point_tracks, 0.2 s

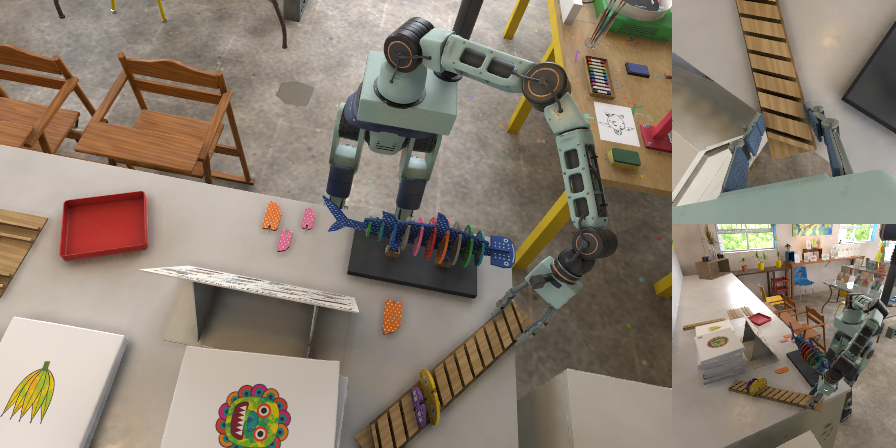R 423 236 1167, -40 70 59, -62 -68 39, 67. Base. Camera 1100, 9 -54 -83
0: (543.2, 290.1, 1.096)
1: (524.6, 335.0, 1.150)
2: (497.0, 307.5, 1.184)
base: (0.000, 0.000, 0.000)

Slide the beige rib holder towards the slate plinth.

0: (551.4, 284.4, 1.105)
1: (529.4, 326.9, 1.162)
2: (506.5, 302.4, 1.193)
